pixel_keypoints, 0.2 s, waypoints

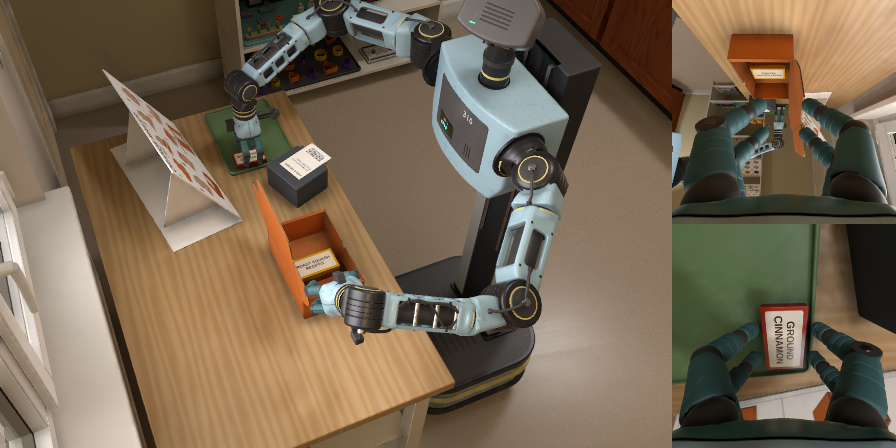R -234 -194 2021, 0 67 75, 33 70 -63, 53, tips 18 -34 131, 19 35 131, -19 35 131, -19 -35 131. L -14 130 1496, -29 -6 95, -92 30 -26, 35, tips 19 26 131, 19 -26 131, -19 -26 131, -19 26 131. Base. Camera 1477, 1 -63 -77

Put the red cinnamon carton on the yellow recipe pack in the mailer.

R409345504411384502417407505t500505500i500495500m500495500r500505500 L510609500478603499506588500t500500500i500500499m500500499r500500500 B500500500
